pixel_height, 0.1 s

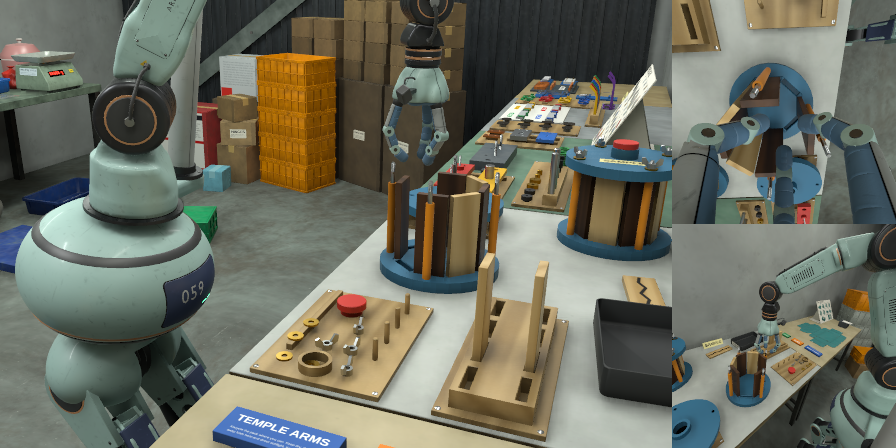R 142 281 1155, -1 100 1, -58 -1 81, 33, tips 0 -25 146, 21 12 146, -21 12 147. Base. Camera 516, 0 33 94, 100 0 0

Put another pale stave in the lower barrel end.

R427161234499551501501t500500500i499500500m501500500 B500500500
